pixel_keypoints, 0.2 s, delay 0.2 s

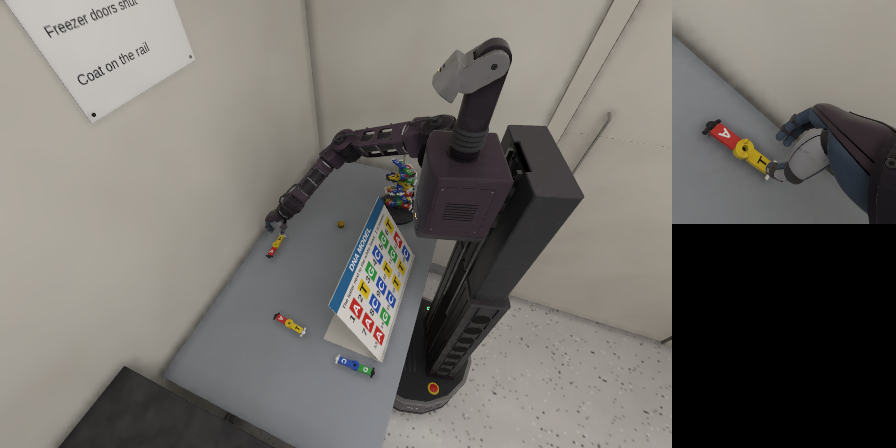R -231 27 1219, 5 65 76, -93 -25 28, 30, tips 13 18 104, 20 60 106, 5 61 106, -8 34 55, -18 33 50. Base. Camera 1752, -5 -65 -76

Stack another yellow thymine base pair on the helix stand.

R436488528449521525436515527t500500500i500501500m500500500l500500500 B500500500
